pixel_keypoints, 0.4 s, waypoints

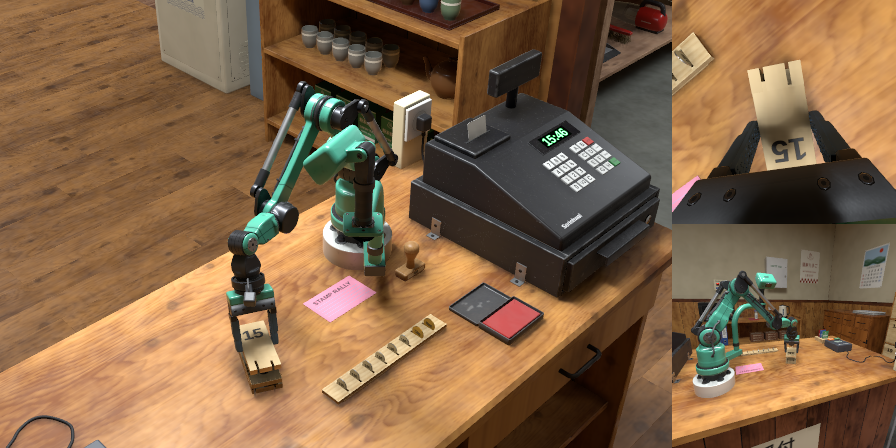R -139 203 1577, 10 95 28, -95 18 -26, 53. Camera 1123, 0 -82 -57

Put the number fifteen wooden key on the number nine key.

R412591506447677508395694504
